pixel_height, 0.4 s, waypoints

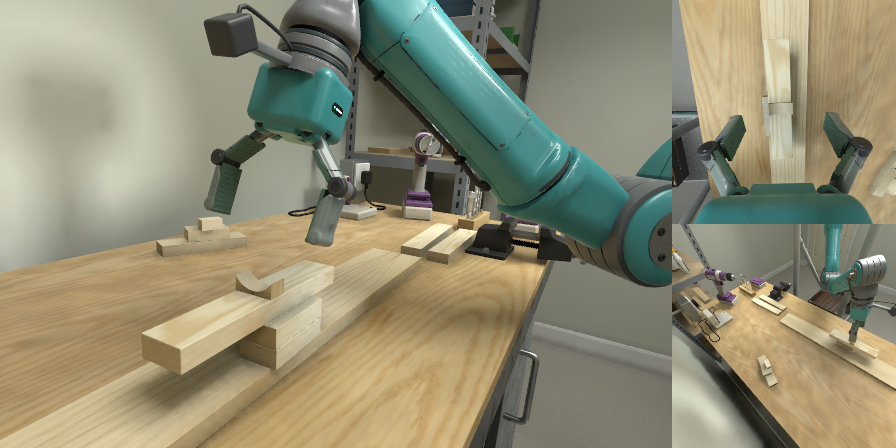R -57 83 338, -23 95 -21, -87 -11 48, 96. Camera 215, 1 22 98, 100 -6 0

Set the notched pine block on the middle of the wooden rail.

R265186166498500508501
